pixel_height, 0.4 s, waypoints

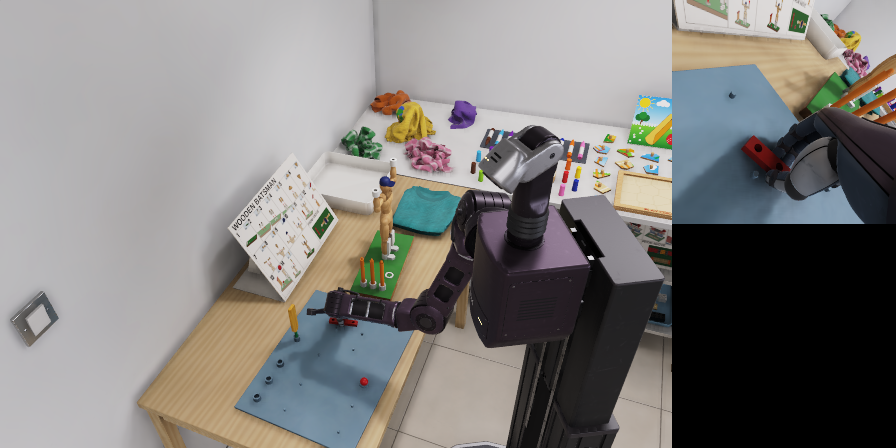R -81 1315 1151, 0 100 0, 16 0 99, 11, tips 13 27 104, 19 51 105, 4 50 105, -8 34 49, -18 33 44. Base. Camera 1335, -5 63 77, 100 8 0

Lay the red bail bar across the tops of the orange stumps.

R342318026500500500489t502519493i499490496m500490495r500501498l500501498 B500500500
